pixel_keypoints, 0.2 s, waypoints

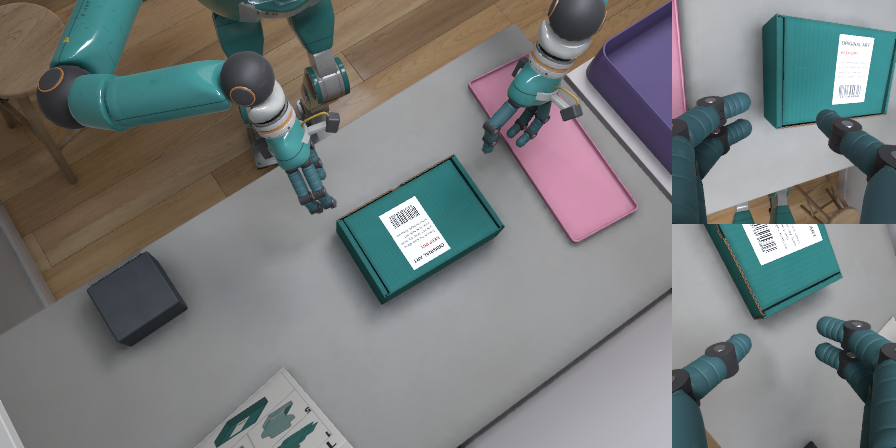R -23 -58 997, 40 57 72, 11 75 -65, 50, tips 0 -34 145, 12 33 146, -12 33 147. L 275 -138 1025, -22 62 75, -81 31 -50, 50, tips 0 34 146, 12 -33 147, -12 -33 146. Base. Camera 1948, 1 -29 -96

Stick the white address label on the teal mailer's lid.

done
